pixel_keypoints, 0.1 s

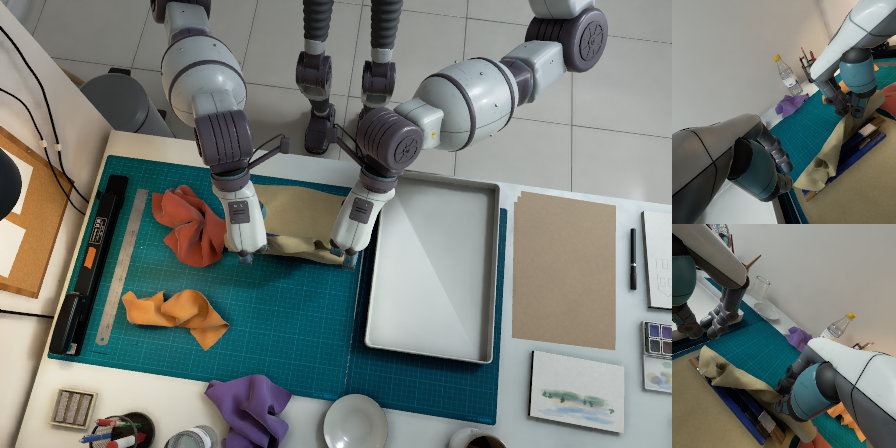R -155 39 985, -1 33 94, 8 94 -33, 0, tips 21 47 154, 32 63 155, 5 60 154. L 23 41 972, -3 38 92, 32 -87 37, 2, tips 20 -47 153, 31 -69 155, 6 -68 155. Base. Camera 1038, 1 -29 -96

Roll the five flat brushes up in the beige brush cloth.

R410505487419525490420539490t503532487i496478491m502491495 L517493483516519486511539483t501505500i499495500m500495500 B500500500
